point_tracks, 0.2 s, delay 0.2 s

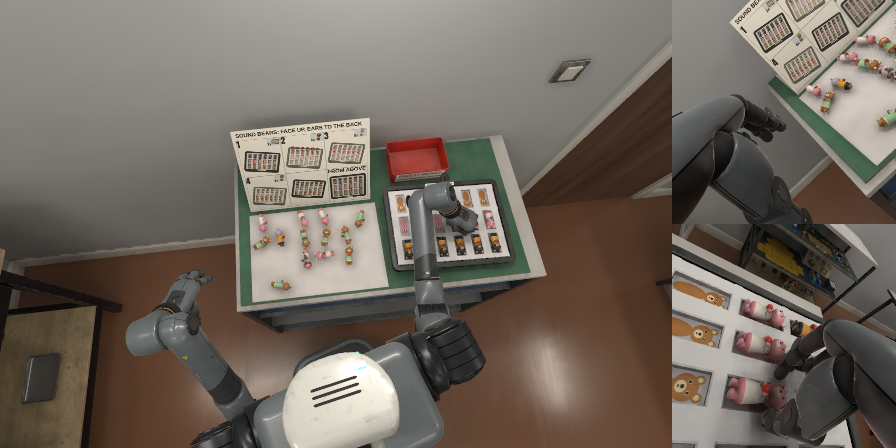R 400 5 1224, 1 35 94, 95 30 -12, 18, tips 17 23 123, 26 70 125, 6 44 68, -13 41 60. L -353 199 978, 1 35 93, -6 93 -35, 96, tips 17 13 122, 29 -106 123, 6 -107 125, -18 -107 121. Base. Camera 2093, -1 -36 -93
0: (469.0, 210.5, 1.112)
1: (451.3, 222.8, 1.226)
2: (462.7, 226.2, 1.222)
3: (0.017, 0.023, 0.123)
4: (0.026, 0.070, 0.125)
5: (0.006, 0.044, 0.068)
6: (-0.013, 0.041, 0.060)
10: (182.2, 290.4, 0.866)
11: (196.1, 321.6, 0.957)
12: (204.5, 277.1, 0.998)
13: (0.017, 0.013, 0.122)
14: (0.029, -0.106, 0.123)
15: (0.006, -0.107, 0.125)
16: (-0.018, -0.107, 0.121)
base: (0.000, 0.000, 0.000)

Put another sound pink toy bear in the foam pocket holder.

0: (470.7, 208.5, 1.098)
1: (452.2, 221.0, 1.213)
2: (464.7, 224.8, 1.208)
3: (0.017, 0.020, 0.123)
4: (0.025, 0.072, 0.125)
5: (0.006, 0.044, 0.074)
6: (-0.013, 0.041, 0.066)
